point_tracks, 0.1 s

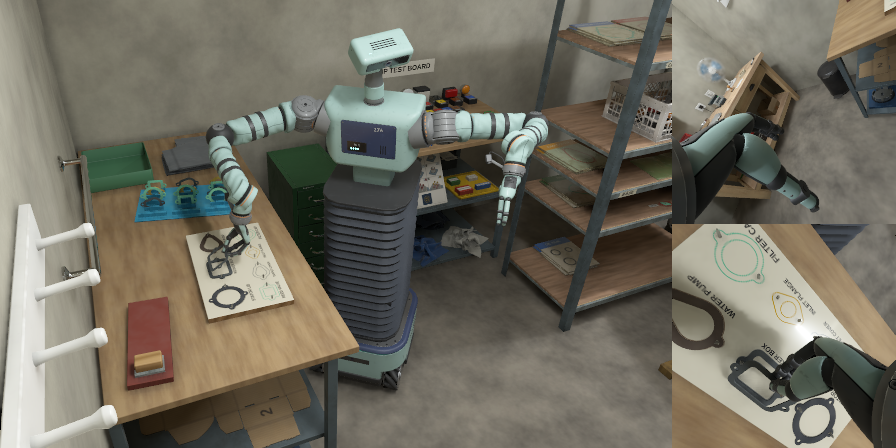R -337 84 1792, -70 70 14, 65 55 53, 0, tips 14 33 104, 19 42 105, 4 44 105. L 488 -30 1714, -1 84 55, 28 -52 81, 81, tips 13 10 103, 18 -89 104, 3 -89 105. Base. Camera 1126, 1 -84 -54
0: (252.2, 223.1, 1.775)
1: (223.2, 248.6, 1.787)
2: (228.0, 252.0, 1.797)
3: (0.014, 0.033, 0.104)
4: (0.019, 0.042, 0.105)
5: (0.004, 0.044, 0.105)
10: (507.6, 176.8, 1.648)
11: (501.5, 204.2, 1.754)
12: (499.8, 221.6, 1.673)
13: (0.013, 0.010, 0.103)
14: (0.018, -0.089, 0.104)
15: (0.003, -0.089, 0.105)
base: (0.000, 0.000, 0.000)

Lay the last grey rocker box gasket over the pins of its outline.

0: (252.7, 225.2, 1.778)
1: (223.7, 250.6, 1.790)
2: (228.6, 254.0, 1.800)
3: (0.016, 0.047, 0.099)
4: (0.017, 0.033, 0.102)
5: (0.004, 0.039, 0.103)
10: (507.5, 176.7, 1.648)
11: (501.4, 204.1, 1.754)
12: (499.7, 221.4, 1.673)
